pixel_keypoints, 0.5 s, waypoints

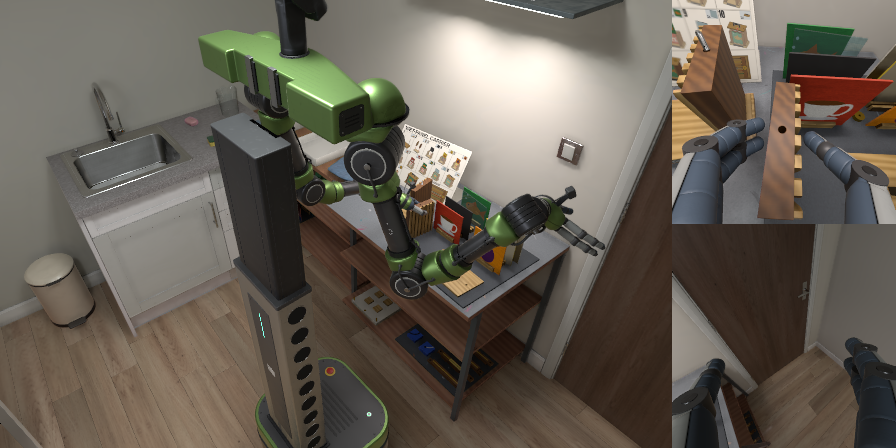R 610 12 1179, 88 34 33, 5 63 -78, 126, tips 0 -75 146, 12 74 147, -12 74 147. L 345 -63 1948, 69 25 68, 50 52 -69, 42, tips 0 30 145, 12 -29 147, -12 -29 147. Base. Camera 1331, -4 -78 -63

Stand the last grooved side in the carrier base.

R707481500 L565464500586481502578471498t500496500i500505500m500505500
